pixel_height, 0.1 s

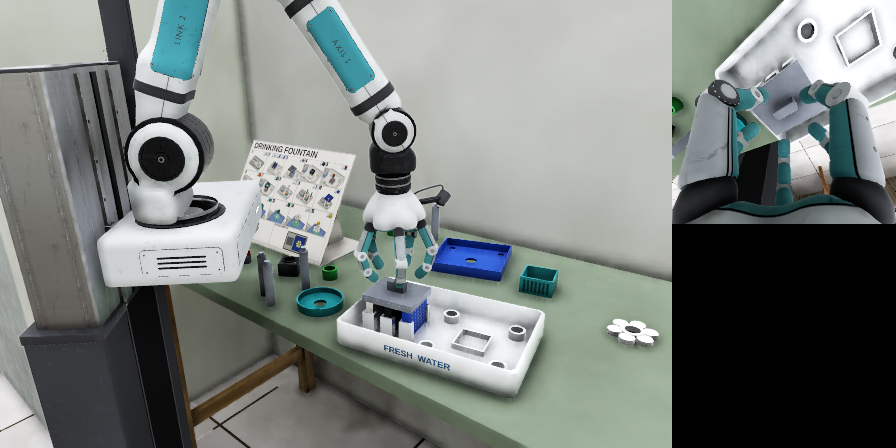R 90 385 821, 2 100 3, -54 4 -84, 68, tips 0 -42 147, 40 -13 147, 24 34 146, -24 34 146, -40 -13 147. Base. Camera 506, -1 34 94, 100 4 0

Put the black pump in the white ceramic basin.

R384248149500479499499t500500500i500500500m500500500r500500500l500500500 B500500500
